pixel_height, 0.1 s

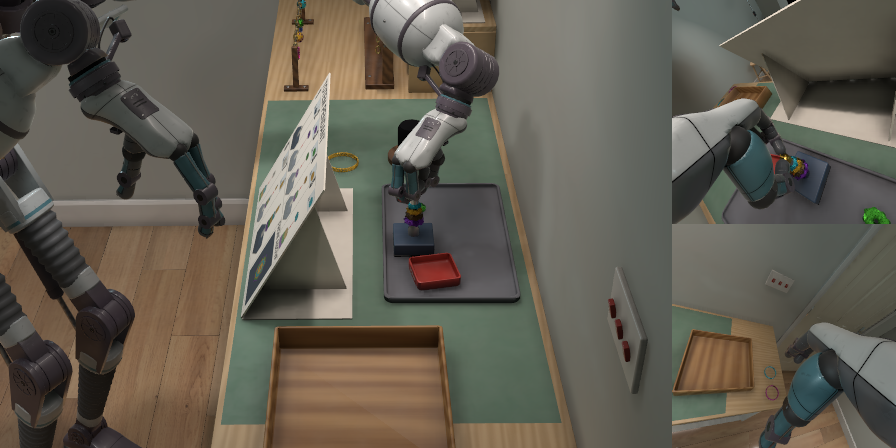R -232 729 1132, 0 100 0, 85 0 -52, 119, tips 21 -14 152, 30 130 154, 6 130 155. L 126 1035 1605, 1 100 3, 66 -2 75, 1, tips 24 -42 133, 27 -72 135, 9 -54 83. Base. Camera 1150, -1 56 83, 100 2 0

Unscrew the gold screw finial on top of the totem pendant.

R167202420500500500500t500500500 L416197114497449499499t501493498i501504498m500499498 B500500500
